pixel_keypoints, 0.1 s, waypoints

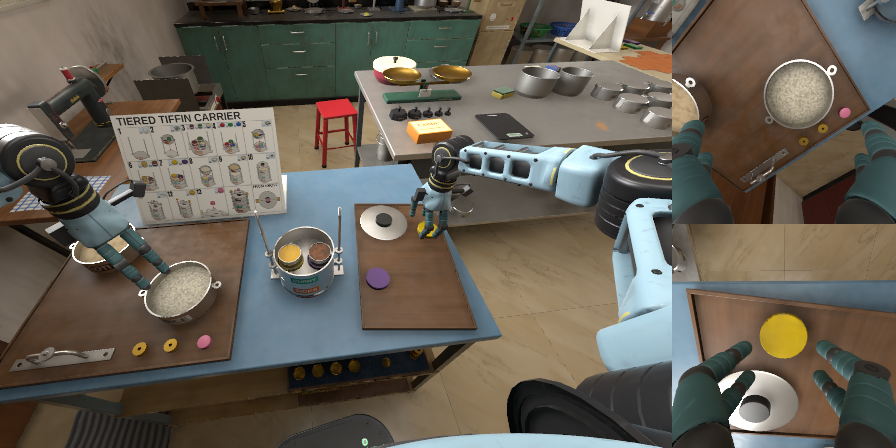R 244 -3 722, -4 67 74, 12 74 -67, 66, tips 18 -41 131, 19 41 131, -19 41 131, -19 -41 131. L -385 63 488, 0 67 74, 84 41 -37, 112, tips 19 82 121, 19 -84 120, -19 -84 120, -19 84 120. Base. Head -15 48. Camera 582, 0 -67 -75

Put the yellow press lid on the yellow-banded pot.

R597457526579489522590522524t500500500i500500500r500500500 L250482500t500502498i500499500m500499500r500500500 B500500500 E503499
